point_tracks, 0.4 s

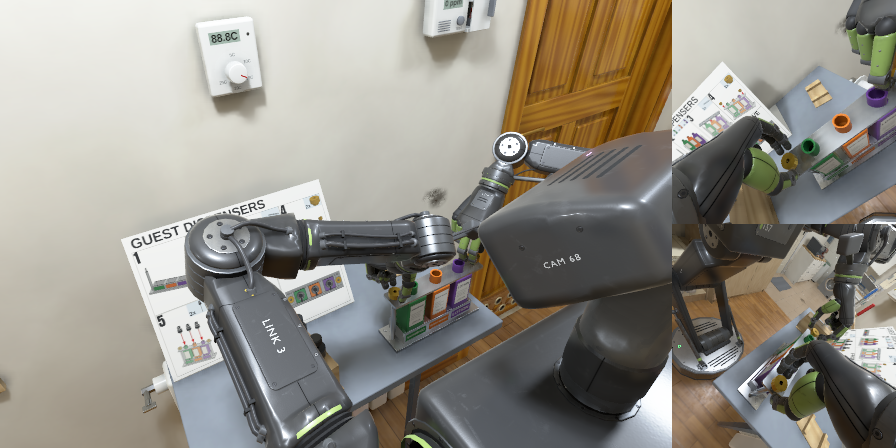R 297 61 885, 3 82 57, -70 43 -57, 30, tips 15 24 124, 23 69 125, 7 69 125, -10 40 65, -22 40 59. L 115 126 806, 4 81 58, 42 51 -75, 29, tips 15 -25 125, 24 -69 125, 6 -69 125, -10 -41 65, -22 -40 58. Base. Camera 1625, -4 -82 -58
0: (484.3, 204.2, 0.816)
1: (480.1, 246.3, 0.899)
2: (468.3, 257.2, 0.871)
3: (0.015, 0.024, 0.124)
4: (0.023, 0.069, 0.125)
5: (0.007, 0.069, 0.125)
6: (-0.010, 0.040, 0.065)
7: (-0.022, 0.040, 0.059)
10: (397.4, 239.1, 0.736)
11: (401.3, 296.2, 0.787)
12: (387.8, 280.2, 0.824)
13: (0.015, -0.025, 0.125)
14: (0.024, -0.069, 0.125)
15: (0.006, -0.069, 0.125)
16: (-0.010, -0.041, 0.065)
17: (-0.022, -0.040, 0.058)
base: (0.000, 0.000, 0.000)

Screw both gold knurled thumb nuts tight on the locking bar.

0: (483.0, 207.4, 0.820)
1: (475.1, 249.3, 0.903)
2: (471.6, 259.5, 0.876)
3: (0.015, 0.031, 0.125)
4: (0.023, 0.063, 0.125)
5: (0.007, 0.066, 0.125)
6: (-0.010, 0.041, 0.066)
10: (398.0, 242.3, 0.740)
11: (402.3, 295.9, 0.798)
12: (387.2, 286.0, 0.821)
13: (0.015, -0.030, 0.125)
14: (0.024, -0.064, 0.125)
15: (0.006, -0.062, 0.126)
16: (-0.010, -0.040, 0.066)
17: (-0.021, -0.039, 0.059)
